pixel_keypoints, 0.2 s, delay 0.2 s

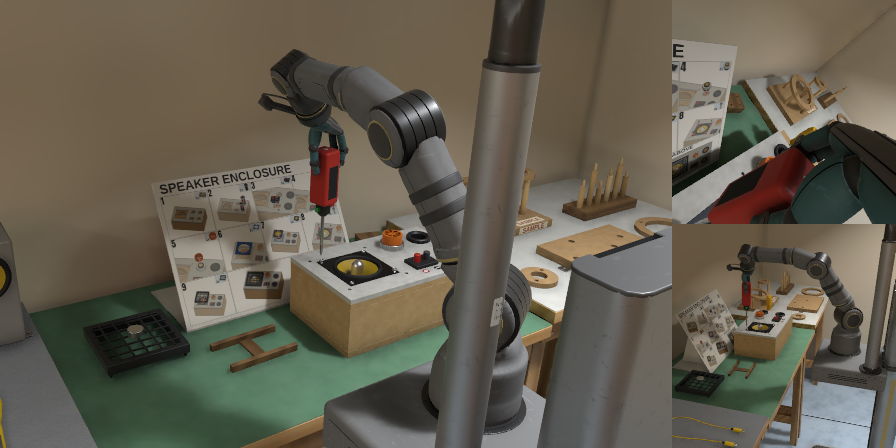R -20 -110 1315, -4 93 37, 65 -26 72, 36, tips 11 12 105, 19 61 105, 5 61 105. Base. Camera 729, 5 -92 -38

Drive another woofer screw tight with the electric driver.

R492326501483421505497414497t501527494i499487497m499488496 B500500500
